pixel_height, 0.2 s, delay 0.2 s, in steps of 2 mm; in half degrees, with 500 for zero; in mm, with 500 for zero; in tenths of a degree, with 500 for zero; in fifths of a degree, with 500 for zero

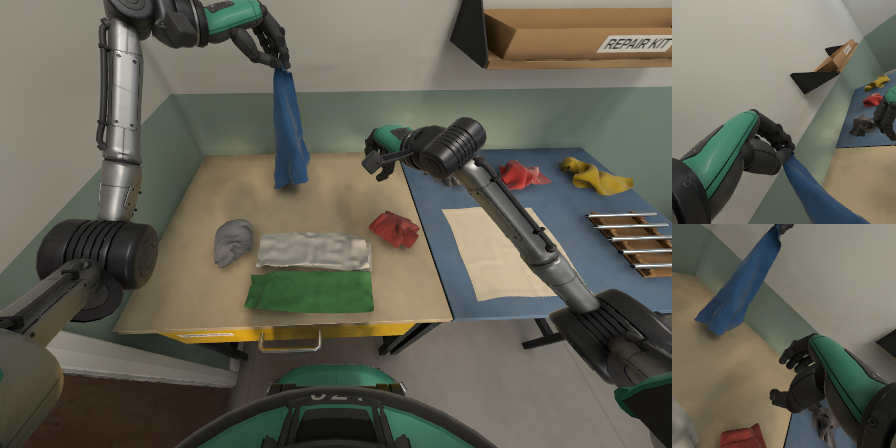R 90 322 416, -11 94 33, -28 -35 89, 42, tips 14 18 124, 21 75 125, 4 75 125, -13 76 122, -28 77 109. L -109 156 520, 46 81 37, -63 59 -51, 0, tips 15 -47 121, 24 -52 125, 4 -56 125, -13 -49 122, -28 -51 109. Base. Head 0 46. Camera 1303, 0 79 61, 100 0 0

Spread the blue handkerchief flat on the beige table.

R375165491500500500499t500500500m500500500r500499500l500500500 L282062576499530500500t505479489i496514493m500509496r500499500 B500500500
